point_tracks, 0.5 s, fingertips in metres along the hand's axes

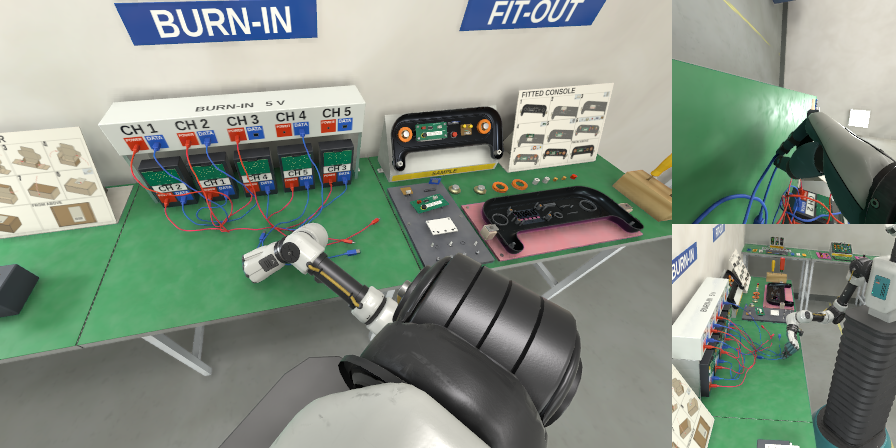R -229 120 746, -53 7 85, -69 55 -48, 0, tips 16 39 125, 17 52 126, 7 45 63, -10 43 56, -22 42 51. Base. Head -49 49. Camera 688, 2 -65 -76
0: (266.4, 269.7, 0.645)
1: (255.8, 264.0, 0.751)
2: (249.8, 268.5, 0.741)
3 thumb: (0.016, 0.039, 0.125)
4 index: (0.017, 0.052, 0.126)
5 middle: (0.007, 0.045, 0.063)
6 ring: (-0.010, 0.043, 0.056)
7 little: (-0.022, 0.042, 0.051)
base: (0.000, 0.000, 0.000)
head: (-0.851, 0.848)

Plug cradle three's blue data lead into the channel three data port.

0: (267.0, 272.6, 0.654)
1: (256.8, 266.4, 0.761)
2: (250.3, 271.3, 0.750)
3 thumb: (0.015, 0.031, 0.124)
4 index: (0.016, 0.062, 0.126)
5 middle: (0.007, 0.043, 0.071)
6 ring: (-0.010, 0.041, 0.062)
7 little: (-0.021, 0.040, 0.056)
